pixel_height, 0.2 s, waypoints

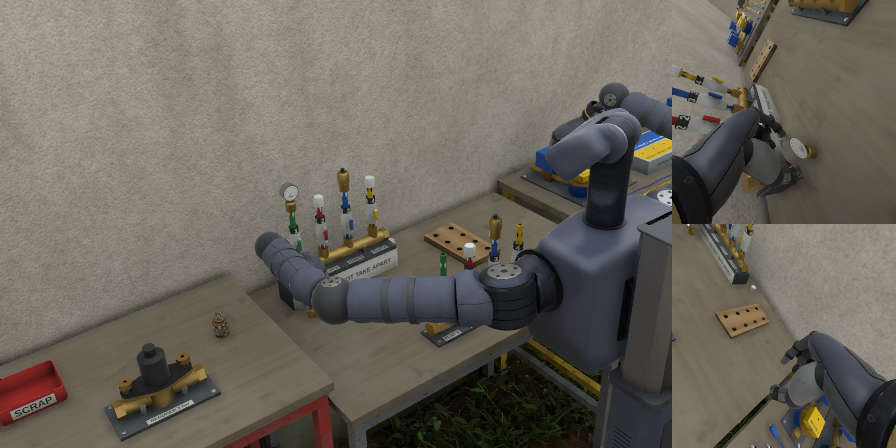R 546 919 1820, -1 100 0, -88 0 48, 23, tips 15 21 124, 15 73 126, 6 43 74, -10 40 66, -22 39 59. L -152 1096 1548, -13 97 22, -86 0 -51, 34, tips 15 -13 124, 15 -80 125, 7 -44 74, -10 -40 66, -21 -39 60. Base. Camera 1173, -4 50 86, 100 8 0

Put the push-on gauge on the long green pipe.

R563162254500500500499t500500500i500500500m500500499r500500500l500500500 L310296061500500500492t500495500i500504500m500500500r500500500l500500500 B500500500
